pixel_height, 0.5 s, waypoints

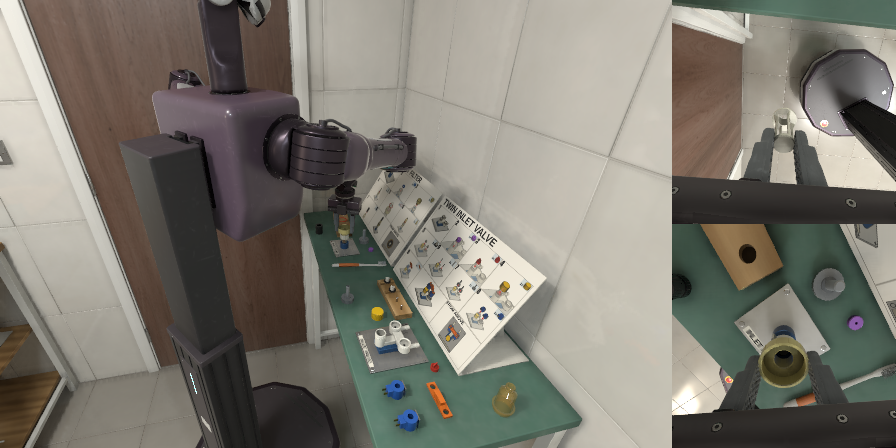R 31 614 1065, 0 100 -1, 96 0 -29, 45. L -228 525 1067, 0 100 0, 23 0 -97, 19. Base. Camera 701, 0 49 87, 100 0 0

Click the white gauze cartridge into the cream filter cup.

R344227087500502500512 L270205176500500500482
